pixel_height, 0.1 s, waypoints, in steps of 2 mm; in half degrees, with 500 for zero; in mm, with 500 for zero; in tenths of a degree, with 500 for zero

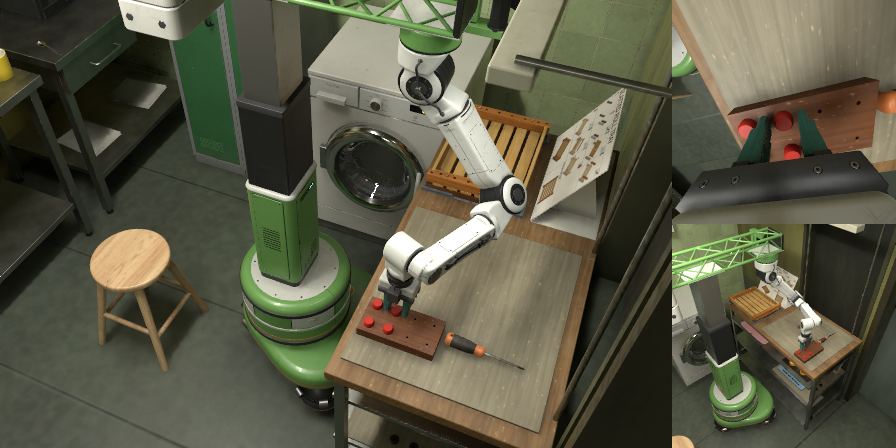R 147 1394 994, 0 100 0, 89 0 -46, 39. Base. Camera 2311, -1 73 68, 100 1 0

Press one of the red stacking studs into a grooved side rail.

R396308456500500500500 B500500500
